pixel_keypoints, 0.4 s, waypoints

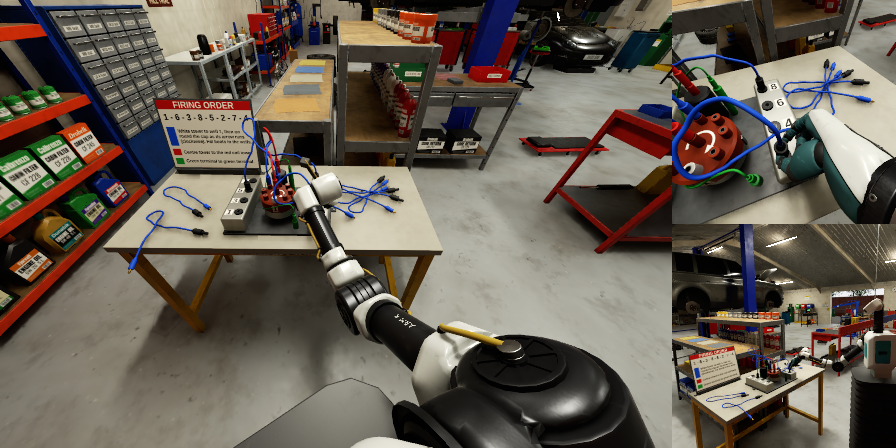R -85 -74 842, -57 40 71, 57 -43 70, 5, tips 12 35 123, 16 66 125, 7 45 63, -10 43 56, -22 42 51. Base. Head -30 42. Camera 652, 1 -72 -69

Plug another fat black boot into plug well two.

R494446507474472511477470502t508535482i509452471m500500500r500500500l500500500 B500500500
